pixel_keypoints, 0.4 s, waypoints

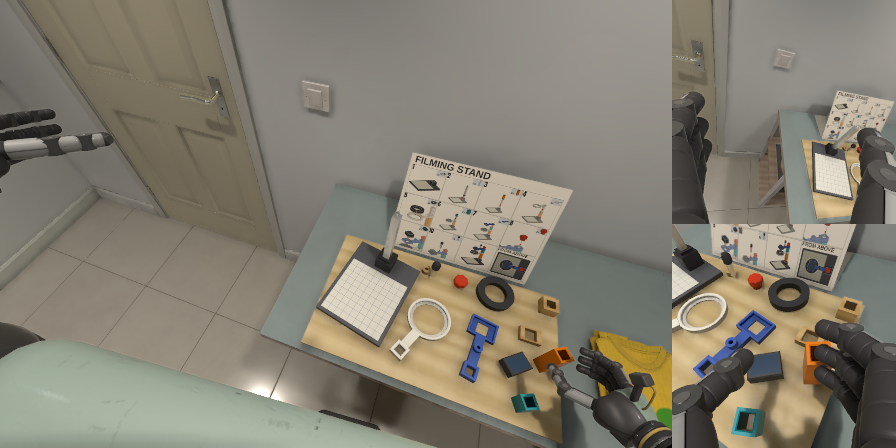R 487 296 660, -16 -33 93, 98 -16 12, 53, tips 0 -36 145, 23 35 147, 0 35 147, -23 35 147. L -386 -130 466, 51 -41 76, 86 23 -46, 126, tips 0 76 145, 23 -74 147, 0 -74 147, -23 -74 147. Base. Camera 1632, 0 -60 -80

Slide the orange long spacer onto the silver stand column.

R799792540725722536759713534t500500500i500500500m500500500r500500500 L131396500263374501215359500 B500500500
